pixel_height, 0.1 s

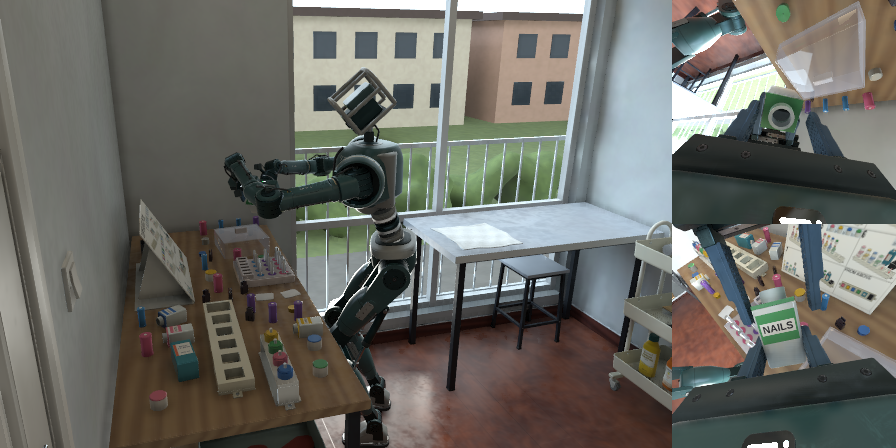R -312 637 2117, -26 57 -78, -95 0 32, 45. L -325 604 2091, 18 82 55, -95 0 32, 66. Base. Camera 853, 0 32 95, 100 -1 0

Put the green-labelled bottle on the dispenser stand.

R256204217500500500485 L252200241 B500500500
